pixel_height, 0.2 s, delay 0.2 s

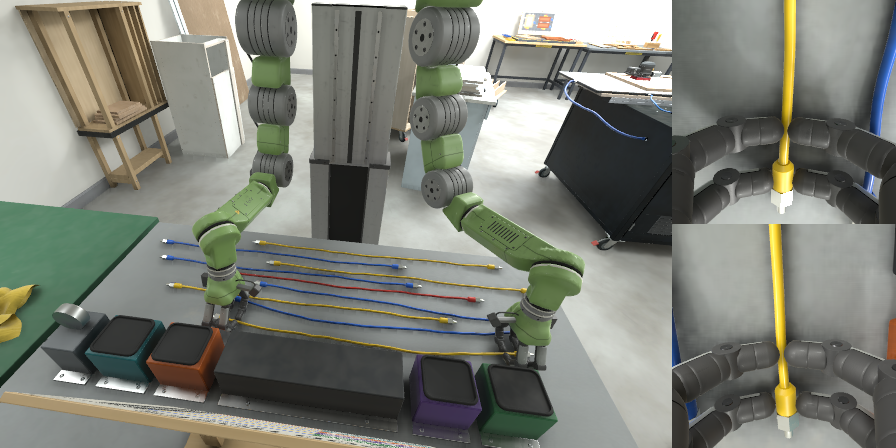R -241 662 457, -3 99 -15, -24 -16 -96, 2, tips 18 -10 132, 18 8 132, -18 15 131, -18 -14 131. L 420 662 379, 0 100 -9, 0 9 100, 2, tips 18 9 132, 18 -8 132, -18 -14 130, -18 14 131. Base. Camera 662, 2 61 79, 100 -3 0

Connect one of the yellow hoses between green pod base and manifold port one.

R229319008500500500498t500517487i500474480m500475484r500525483 L511353008500500500498t500486490i500520485m500520487r500480488 B500500500
